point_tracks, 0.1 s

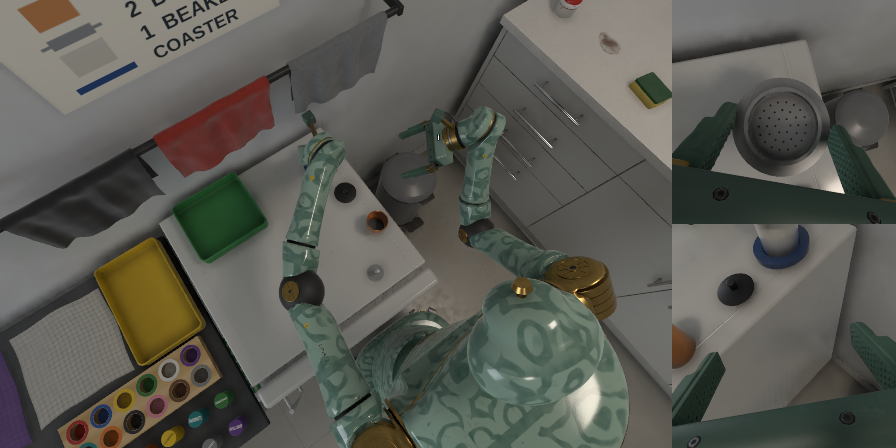R 186 -186 952, -76 20 61, 1 -95 31, 110. L -43 -197 952, -9 -24 97, 99 -16 5, 80. Base. Camera 1795, 0 -31 -95
0: (446.9, 138.5, 0.878)
1: (405.5, 175.7, 0.932)
2: (402.9, 132.8, 0.973)
10: (321.1, 151.8, 0.836)
11: (337.3, 147.1, 0.955)
12: (300.5, 152.5, 0.950)
base: (0.000, 0.000, 0.000)

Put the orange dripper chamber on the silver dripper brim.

0: (447.2, 139.6, 0.875)
1: (405.6, 176.8, 0.929)
2: (403.4, 133.9, 0.970)
10: (321.0, 151.7, 0.830)
11: (337.2, 146.9, 0.949)
12: (300.2, 152.3, 0.944)
